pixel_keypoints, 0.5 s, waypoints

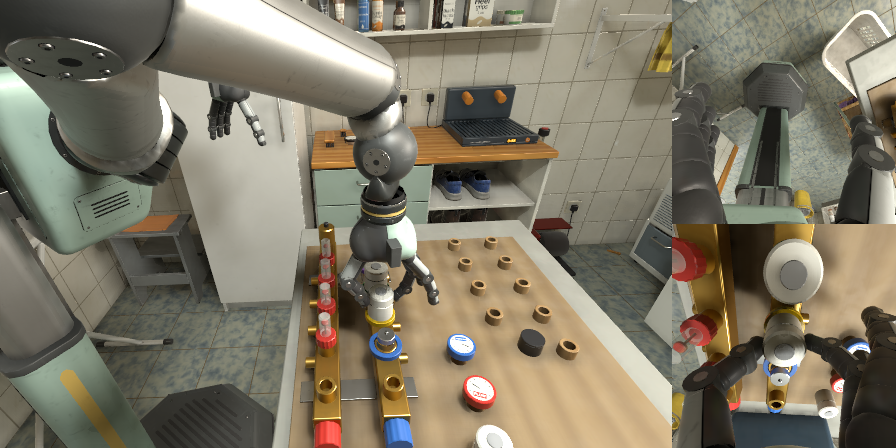R 70 111 534, 5 85 53, 98 -14 14, 33, tips 0 -26 144, 23 78 145, 0 25 145, -23 77 145. L -241 -221 853, 4 85 52, 83 26 -49, 126, tips 0 76 145, 23 -74 147, 0 -74 147, -23 -74 147. Base. Camera 482, -4 -85 -52

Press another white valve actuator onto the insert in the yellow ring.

R545508498522610496564598500t500491501i500512493m500508501r500511494 L393290500 B500500500
